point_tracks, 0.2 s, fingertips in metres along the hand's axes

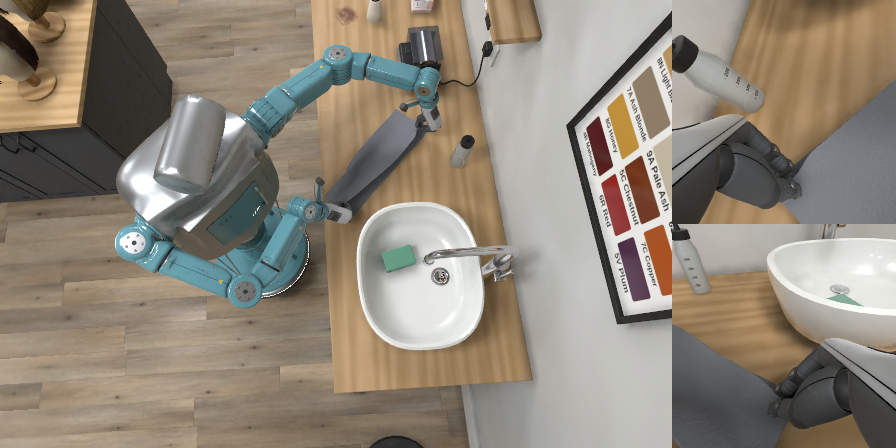R 28 -63 1411, 15 -33 93, 84 54 6, 0, tips 15 43 124, 21 50 126, 3 49 126. L 294 -339 1487, -25 4 97, -74 -65 -17, 0, tips 14 -38 125, 22 -50 125, 4 -48 125. Camera 2260, -4 -30 -95
0: (338.2, 215.4, 1.299)
1: (340.8, 202.3, 1.411)
2: (345.8, 205.6, 1.412)
3 thumb: (0.015, 0.043, 0.124)
4 index: (0.021, 0.050, 0.126)
5 middle: (0.003, 0.049, 0.126)
10: (435.6, 116.5, 1.371)
11: (417.0, 124.2, 1.485)
12: (421.0, 128.2, 1.488)
13 thumb: (0.014, -0.038, 0.125)
14 index: (0.022, -0.050, 0.125)
15 middle: (0.004, -0.048, 0.125)

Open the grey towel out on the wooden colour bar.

0: (334.5, 208.9, 1.268)
1: (339.3, 197.4, 1.381)
2: (344.6, 200.7, 1.380)
3 thumb: (0.020, 0.080, 0.103)
4 index: (0.018, 0.023, 0.111)
5 middle: (0.005, 0.035, 0.117)
10: (433.5, 105.8, 1.338)
11: (416.7, 117.2, 1.454)
12: (421.2, 121.0, 1.456)
13 thumb: (0.021, -0.078, 0.103)
14 index: (0.017, -0.022, 0.111)
15 middle: (0.005, -0.035, 0.118)
